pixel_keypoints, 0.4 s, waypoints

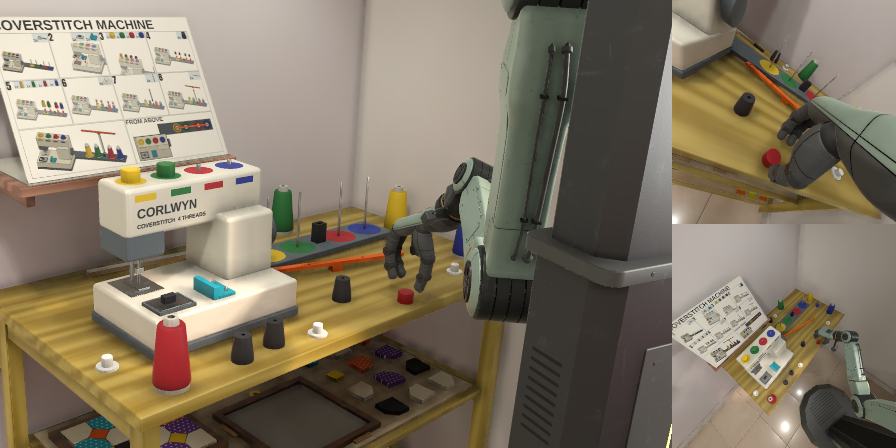R 141 102 1520, -9 93 35, -57 -34 75, 47, tips 20 23 149, 31 89 150, 8 89 150, -13 48 79. Base. Camera 615, 6 -95 -31

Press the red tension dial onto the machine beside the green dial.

R578510505580604506560586503t500501500i500500500m500500500r500500500
